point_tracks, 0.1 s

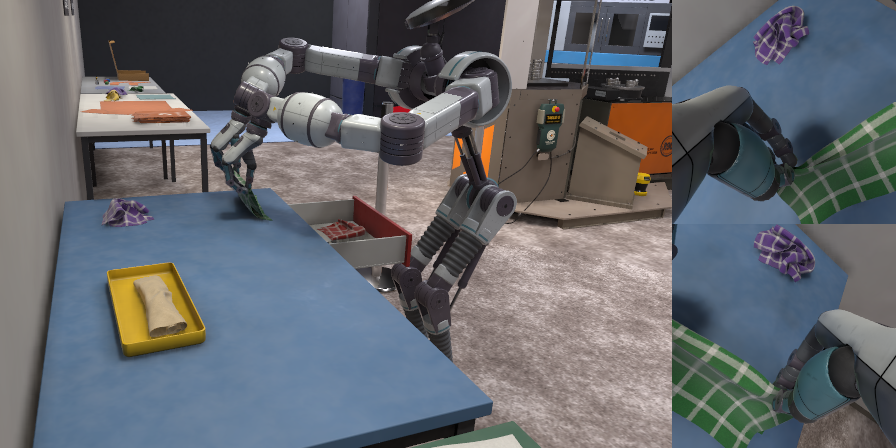R -353 -183 1953, 14 86 49, -91 30 -27, 0, tips 20 47 154, 29 64 155, 6 61 154. L -279 -115 1767, 19 90 39, 91 -31 27, 0, tips 22 -52 152, 32 -66 154, 5 -65 153. Base. Camera 1433, 4 -94 -33
0: (223.0, 136.1, 1.895)
1: (234.1, 168.3, 1.956)
2: (228.4, 169.9, 1.950)
3: (0.020, 0.047, 0.154)
4: (0.029, 0.064, 0.155)
5: (0.006, 0.061, 0.154)
10: (234.5, 148.5, 1.719)
11: (247.5, 184.7, 1.769)
12: (241.3, 186.5, 1.764)
13: (0.022, -0.052, 0.152)
14: (0.032, -0.066, 0.154)
15: (0.005, -0.065, 0.153)
base: (0.000, 0.000, 0.000)

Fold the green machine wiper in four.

0: (218.9, 138.3, 1.893)
1: (230.9, 170.2, 1.954)
2: (225.3, 171.9, 1.949)
3: (0.025, 0.082, 0.139)
4: (0.029, 0.039, 0.145)
5: (0.007, 0.053, 0.149)
10: (230.2, 151.2, 1.716)
11: (244.1, 187.0, 1.767)
12: (237.9, 189.0, 1.762)
13: (0.025, -0.076, 0.140)
14: (0.029, -0.049, 0.146)
15: (0.006, -0.058, 0.149)
